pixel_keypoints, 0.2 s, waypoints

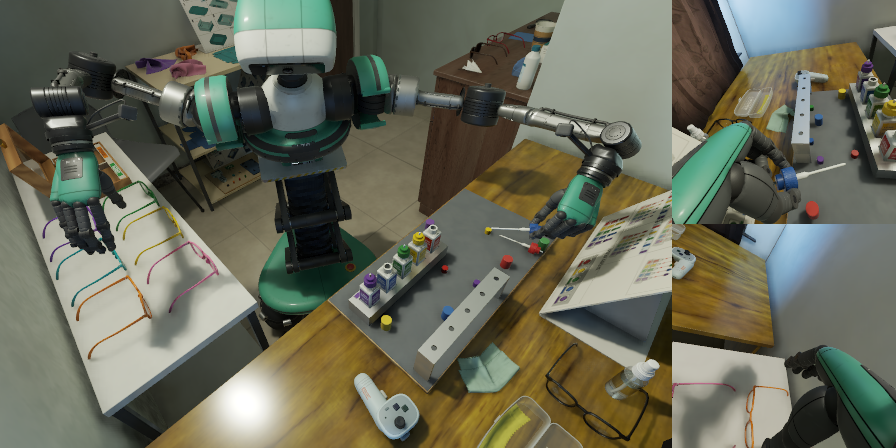R -420 -1 643, 5 71 70, 22 68 -70, 96, tips 15 -12 123, 21 106 124, 4 106 125, -13 107 122, -28 104 102. L 427 12 728, -33 56 76, 37 -66 65, 12, tips 15 -26 124, 15 -62 126, 7 -44 69, -10 -40 60, -21 -40 55. Base. Camera 706, -5 -71 -70

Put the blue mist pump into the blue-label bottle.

R242421500 L732416434697478439694486452t501487496i502514496m500500498r500500499l500500499 B500500500
